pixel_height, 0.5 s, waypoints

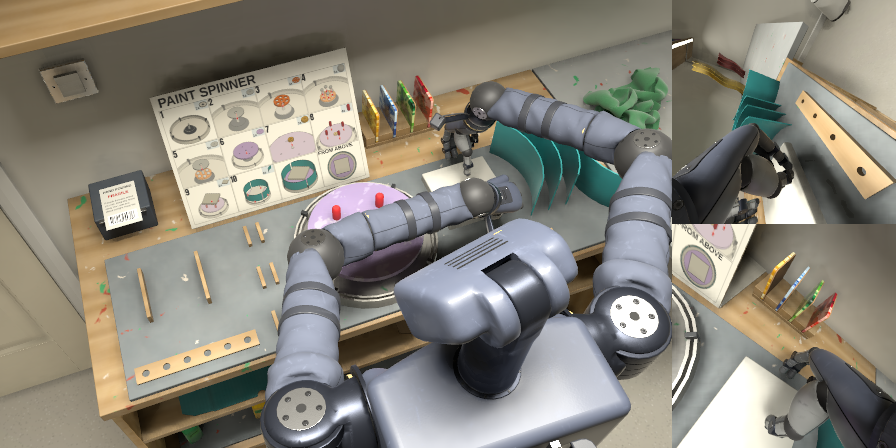R 239 1130 964, 10 95 -28, -31 30 90, 62, tips 15 8 124, 24 85 125, 7 85 125, -10 40 66, -21 39 59. L 292 1134 827, -15 90 41, -94 -1 -33, 0, tips 15 -39 123, 17 -51 125, 6 -43 68, -10 -41 60, -21 -40 54. Base. Camera 1199, -2 82 58, 100 3 0

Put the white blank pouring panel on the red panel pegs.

R458160068500500500500t499500500i500500500m500500500r500500500l500500499 L489214054499499500501t501497499i500503499m500500500r499500499l501500501 B500500500
